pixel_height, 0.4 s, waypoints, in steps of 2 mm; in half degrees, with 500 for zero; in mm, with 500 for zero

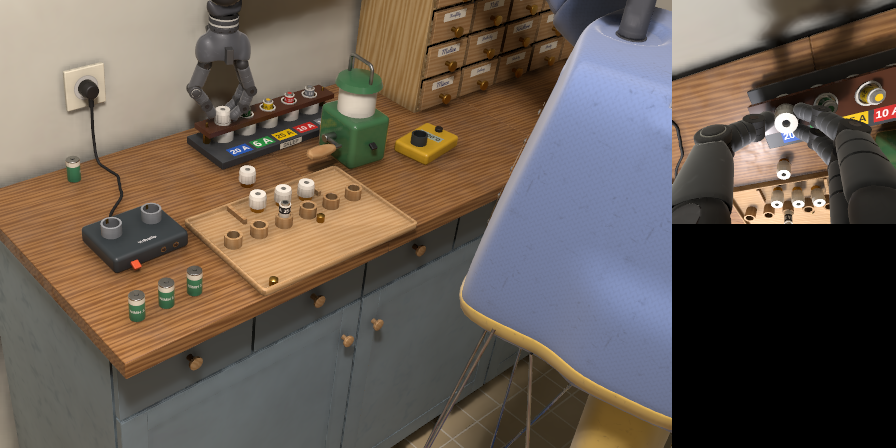R -158 866 1629, -1 100 -1, 92 1 38, 22, tips 0 -23 176, 15 21 178, -15 23 178. Camera 1817, 5 57 82, 100 -9 0

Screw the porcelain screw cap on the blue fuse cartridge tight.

R221108475499598499485t500516494i500487496m500484495
